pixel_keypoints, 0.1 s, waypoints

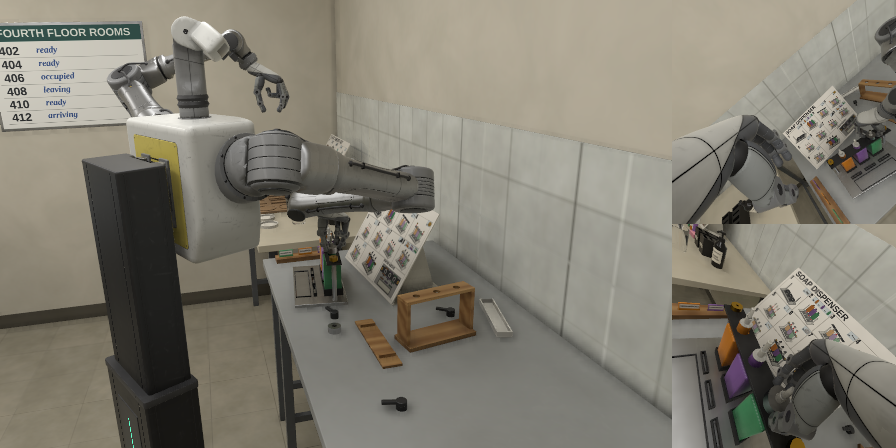R -8 68 1609, 3 96 29, 73 -22 65, 31, tips 14 20 134, 29 70 136, 7 65 134, -11 46 60. L -211 -379 1734, 3 96 29, -99 6 -9, 33, tips 14 -26 134, 25 -75 136, 7 -75 135, -11 -44 71. Base. Camera 1550, -3 -95 -30

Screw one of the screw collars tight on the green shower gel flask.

R495475501487536497504528505t499495499i497511500m500521501r500497508 L433269500426326500445325500t500501500i500500500m500499500r500500500 B500500500
